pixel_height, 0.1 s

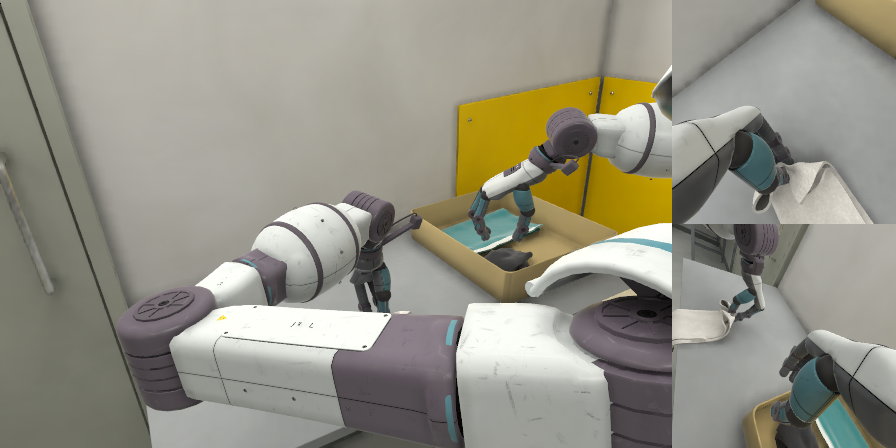R 325 523 969, 0 100 -1, -94 0 35, 46, tips 21 25 153, 30 91 155, 6 91 154. L 45 643 841, 20 88 -43, 37 -47 -80, 0, tips 14 -42 153, 30 -59 154, 7 -66 156. Base. Camera 704, -4 44 90, 100 8 0

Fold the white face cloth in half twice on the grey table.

R501231182500500500499t500499500i500500500m500500500 L377315061502500501500t511464486i498520490m500515492 B500500500
